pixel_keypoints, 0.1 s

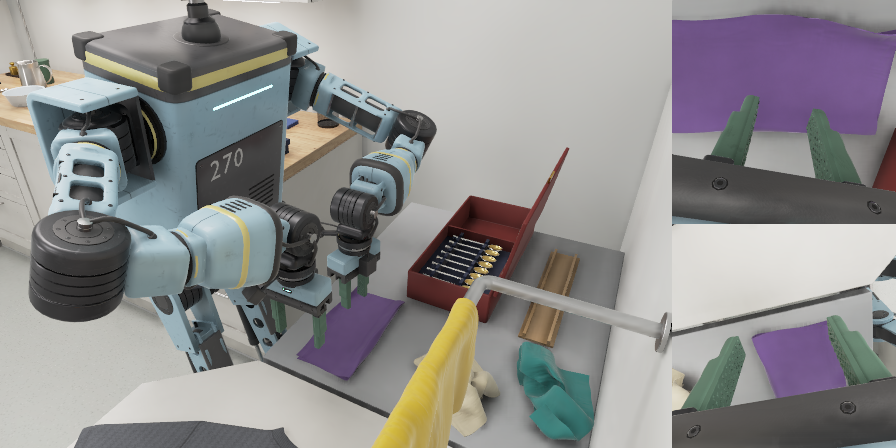R -63 187 886, 3 86 50, -86 -24 46, 70. L 38 150 1058, 2 86 51, 67 -39 63, 42. Base. Camera 750, -2 -86 -50

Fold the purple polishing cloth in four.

R459575500485672500443646500 L516536498525597497509619497 B500500500
